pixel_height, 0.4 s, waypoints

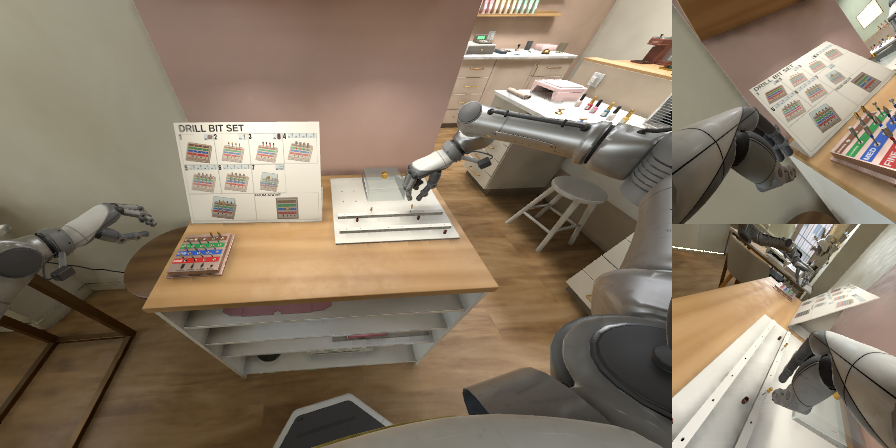R 248 438 557, -7 100 0, -100 -7 -6, 4, tips 16 36 134, 17 65 135, 7 48 80, -11 43 71. L -518 441 423, 21 82 53, -30 57 -76, 15, tips 16 -35 134, 24 -66 136, 6 -66 135, -11 -67 131. Base. Head -14 45. Camera 518, 0 71 70, 100 0 0

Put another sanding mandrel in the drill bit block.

R411203054500500500503t500498500i500502500m500500500r500500499 L145227076500500500499t500501501i500500500m500500501r500499500 B500500500 E501500
